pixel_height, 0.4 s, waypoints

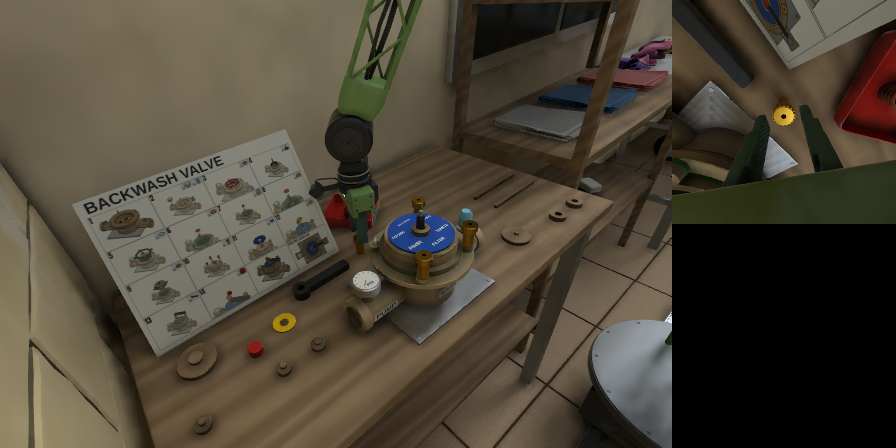R 2 481 633, 1 100 0, -25 0 97, 40. Base. Camera 529, -6 57 82, 99 11 0

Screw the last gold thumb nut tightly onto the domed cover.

R359240032500500500500 B500500500
